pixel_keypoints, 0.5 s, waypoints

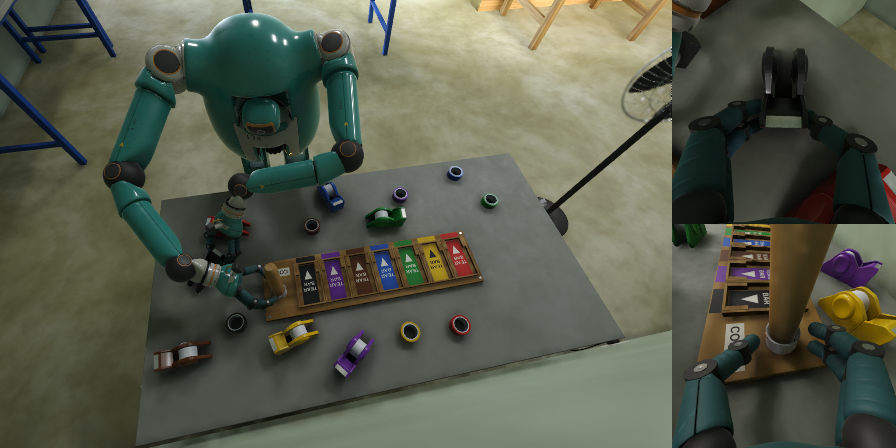R -183 183 857, 85 32 41, 2 77 -64, 53, tips 0 -36 145, 12 34 147, -12 35 147. L -351 95 909, -41 84 35, -81 -51 27, 38, tips 0 27 145, 12 -28 146, -12 -28 146. Base. Camera 879, 3 -50 -87

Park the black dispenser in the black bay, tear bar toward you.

R370578365414589409414626371t500493500i500508500m500507499 L393496504377540502388552506t500476492i500520494m500519495 B500500500
